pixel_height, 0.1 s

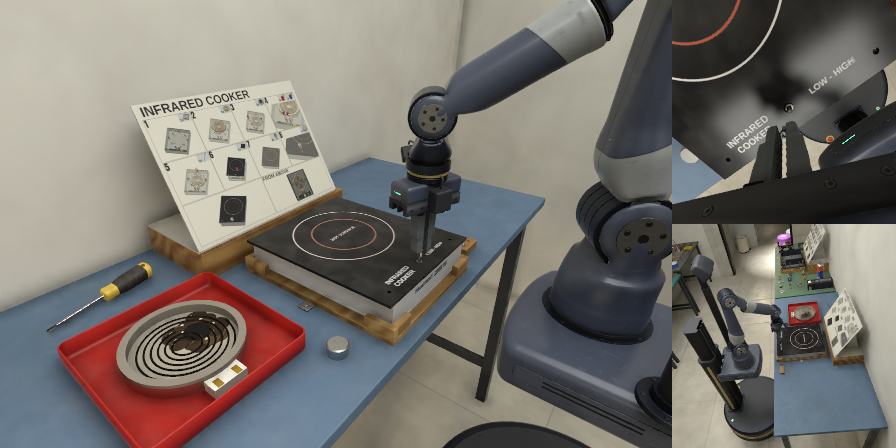R 146 356 629, 1 100 0, 87 -1 49, 8. Base. Camera 466, 0 45 89, 100 0 0

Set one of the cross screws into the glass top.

R405256109498447501493 B500500500
